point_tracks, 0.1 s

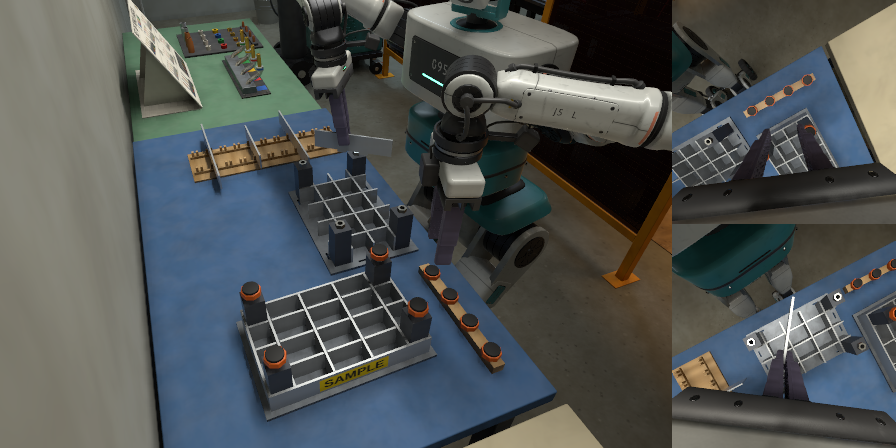R 18 -186 1004, 16 78 61, -25 63 -73, 4. L 163 31 730, 1 76 65, 1 65 -76, 48. Base. Camera 687, 0 -76 -64
0: (334.2, 83.7, 0.931)
1: (344.7, 134.3, 1.013)
2: (342.1, 139.7, 0.995)
10: (450.7, 180.2, 0.652)
11: (443.0, 258.2, 0.704)
12: (435.1, 228.6, 0.756)
base: (0.000, 0.000, 0.000)

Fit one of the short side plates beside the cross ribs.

0: (339.1, 95.1, 0.890)
1: (349.3, 147.0, 0.971)
2: (348.6, 151.9, 0.956)
10: (450.6, 180.0, 0.652)
11: (442.9, 258.0, 0.704)
12: (435.0, 228.4, 0.756)
